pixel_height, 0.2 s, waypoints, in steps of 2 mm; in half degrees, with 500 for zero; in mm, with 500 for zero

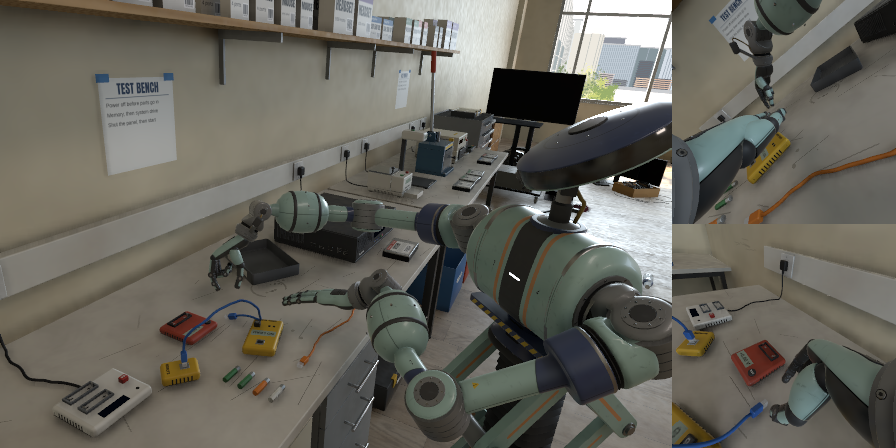R -252 611 1096, 16 91 -39, -99 13 -11, 22, tips 15 21 124, 15 73 125, 7 44 74, -10 40 66. L 4 649 992, -29 95 7, 88 29 -38, 30, tips 55 -104 74, 27 -143 97, 4 -154 102, -17 -145 97. Camera 1460, 2 35 93, 100 -7 0

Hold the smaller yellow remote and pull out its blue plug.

R226284424500500500501t500500499i500500500m500500500r500500500 L319324405500500500501t500500499i500500500m500501500r500500500
